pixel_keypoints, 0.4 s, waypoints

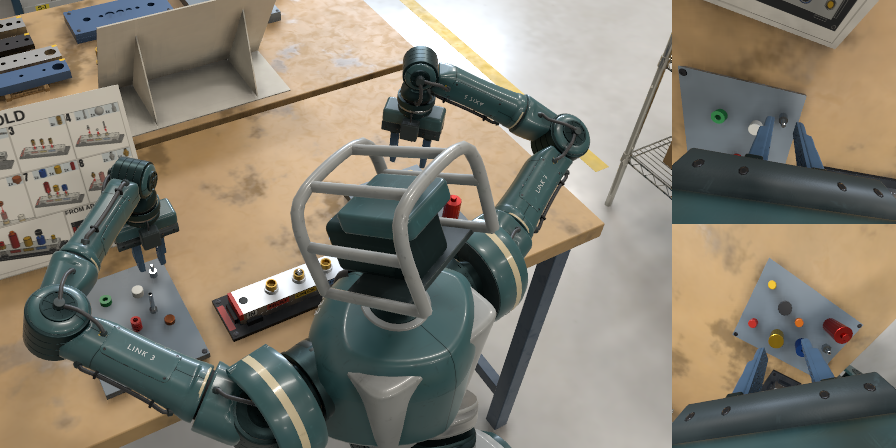R 142 -130 1519, -3 70 72, 96 22 -17, 48. L -341 67 1429, -3 69 72, 88 -33 36, 28. Base. Camera 1138, 3 -70 -72

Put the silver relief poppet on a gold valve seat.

R577326500 L307497511329557510305571510 B500500500
